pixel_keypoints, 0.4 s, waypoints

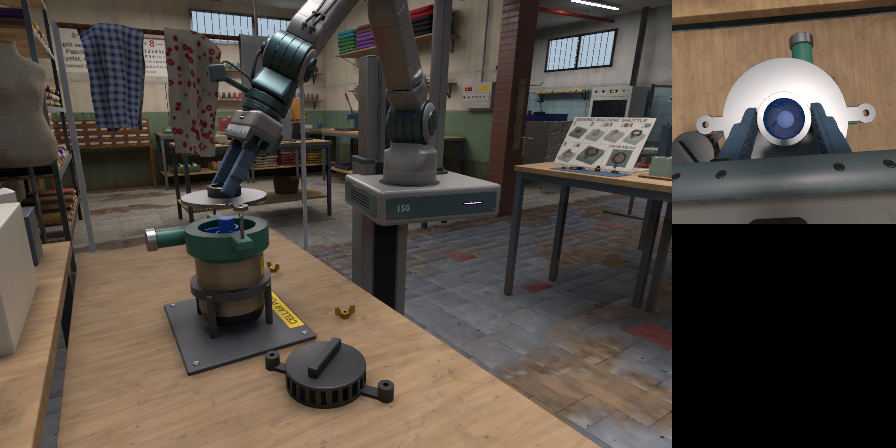R -176 -62 658, -46 89 -1, -49 -24 84, 52. Base. Camera 355, -1 -96 -27

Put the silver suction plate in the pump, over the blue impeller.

R423351505395456512384446499 B500500500
